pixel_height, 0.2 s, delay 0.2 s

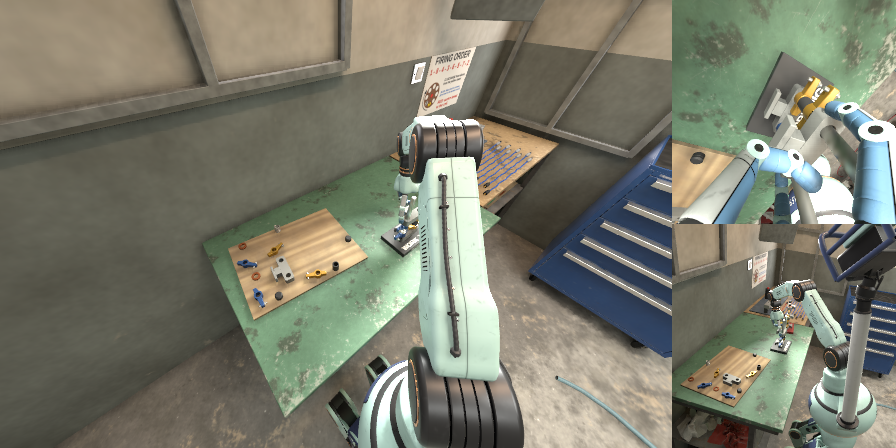R 266 584 626, 13 98 -17, 59 -22 -78, 89, tips 0 27 98, 51 29 147, -63 32 145. Base. Head -37 47. Camera 709, 0 73 69, 100 0 0

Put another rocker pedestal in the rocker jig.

R404210119500500500485t500500500i485499500m514498502 B500500500
